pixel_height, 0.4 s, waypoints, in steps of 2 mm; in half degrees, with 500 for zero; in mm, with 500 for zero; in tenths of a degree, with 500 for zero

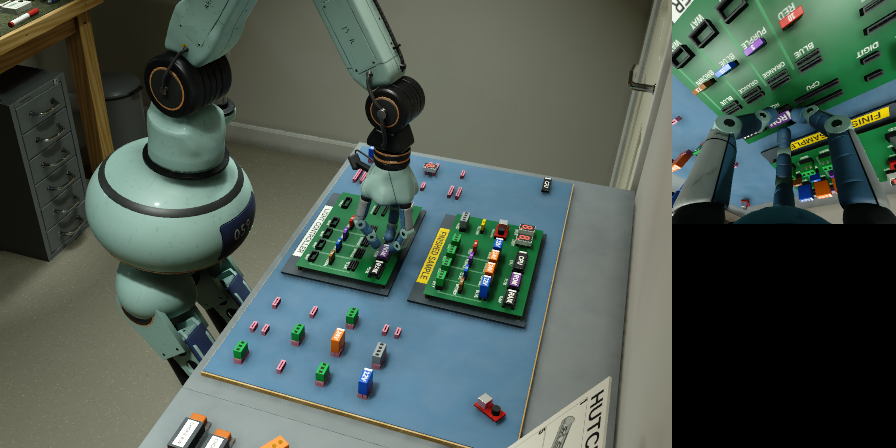R 91 767 1077, -2 100 -4, 99 2 16, 19, tips 0 -17 147, 15 9 147, -16 9 147. Base. Camera 1684, 0 56 83, 100 -1 0

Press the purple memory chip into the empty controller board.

R384240461505500499485t500508500i492496500m507496500 B500500500
